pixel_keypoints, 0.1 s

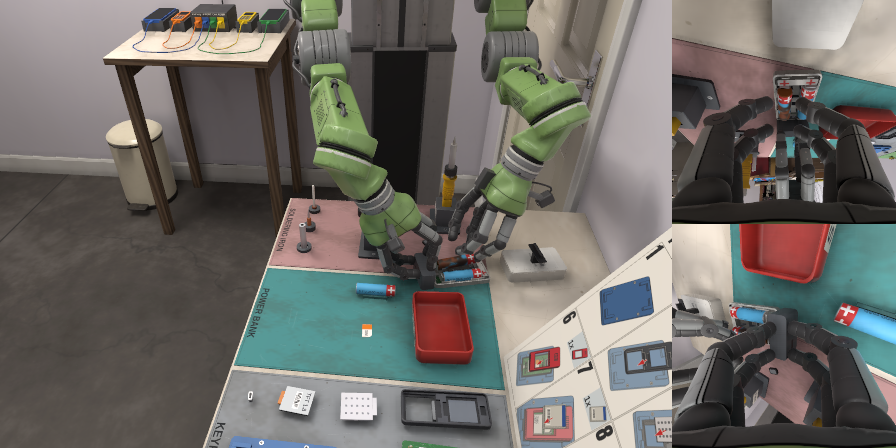R 140 64 874, 50 66 56, -86 47 21, 11, tips 18 -16 146, 18 12 145, -18 12 145, -18 -19 145. L 223 34 882, -40 79 47, 10 54 -83, 24, tips 19 20 147, 18 -20 146, -18 -20 146, -18 20 147. Base. Camera 1440, -3 -80 -61

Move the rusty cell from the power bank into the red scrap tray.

R550492510585557513575565510t500513495i500485493m500483493r500519493 L668444500634543497625518502t500499500i500500500m500500500r500500500 B500500500
